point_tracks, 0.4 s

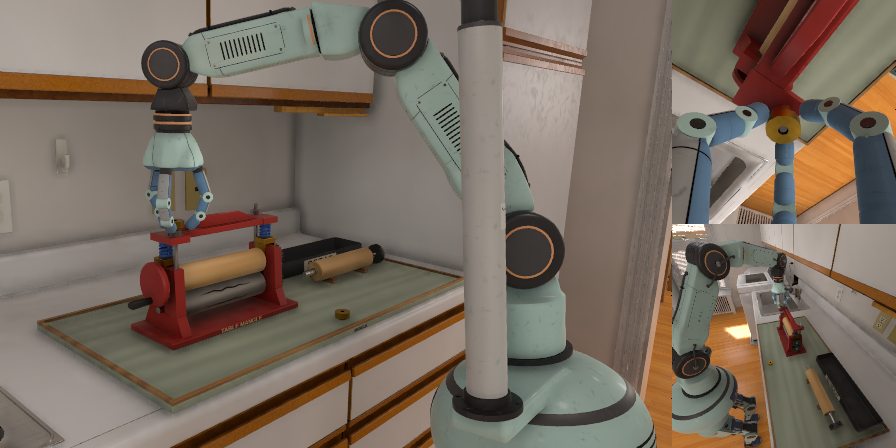R -267 -3 960, -3 98 20, 83 14 -54, 31, tips 0 -23 146, 22 11 146, -19 11 145. Base. Camera 426, 4 -98 -21
0: (172.4, 148.8, 0.936)
1: (164.0, 219.4, 0.973)
2: (184.8, 223.6, 0.946)
3: (0.000, -0.023, 0.146)
4: (0.022, 0.011, 0.146)
5: (-0.019, 0.011, 0.145)
base: (0.000, 0.000, 0.000)

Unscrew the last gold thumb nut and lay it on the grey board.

0: (173.0, 148.5, 0.936)
1: (177.2, 218.1, 0.985)
2: (171.3, 224.4, 0.934)
3: (0.000, -0.024, 0.146)
4: (0.022, 0.012, 0.146)
5: (-0.021, 0.012, 0.146)
